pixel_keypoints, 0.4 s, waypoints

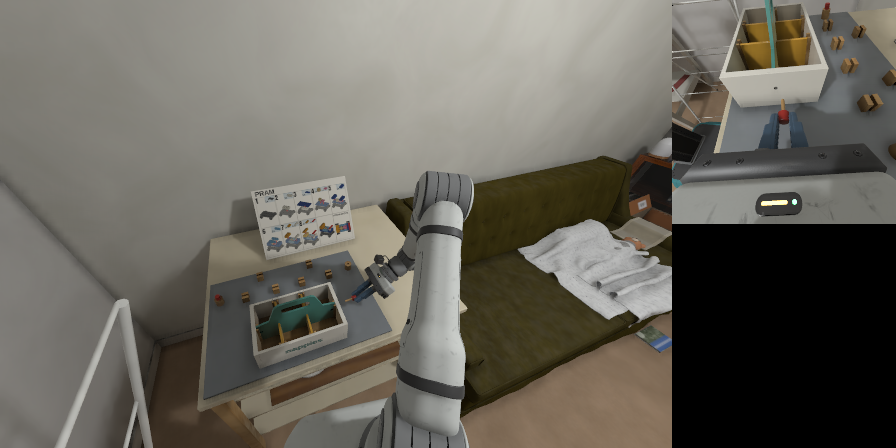R 73 249 835, -78 62 14, -33 -59 74, 14. Base. Camera 782, 0 -79 -62

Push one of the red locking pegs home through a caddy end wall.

R547585496519618495516611483 B500500500
